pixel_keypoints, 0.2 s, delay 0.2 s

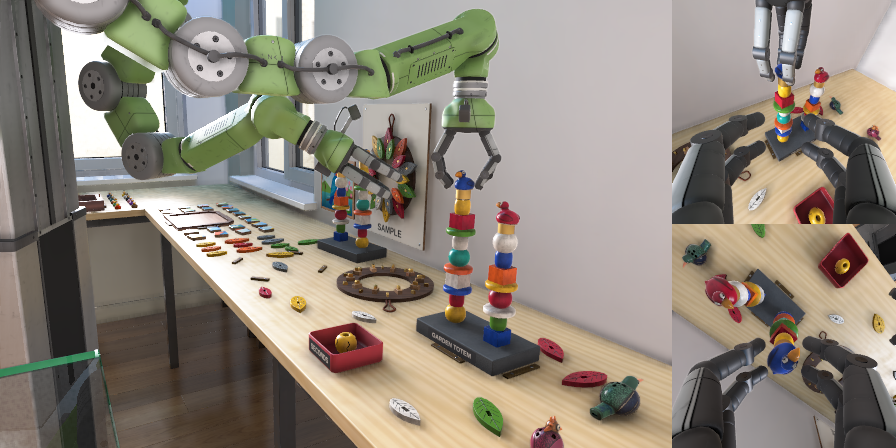R 239 -81 933, -1 98 22, -95 -8 30, 40, tips 18 -28 146, 18 28 146, -18 28 146, -18 -27 146. L 99 -77 938, 86 50 9, -3 22 -98, 42, tips 18 29 146, 18 -29 147, -18 -29 146, -18 29 146. Base. Camera 1191, 1 -98 -22

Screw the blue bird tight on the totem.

R630336501639432528613435473t500500500i500500500m500500500r500499500 L497388500553441497550434503t500500500i500500499m500500500r500500500 B500500500
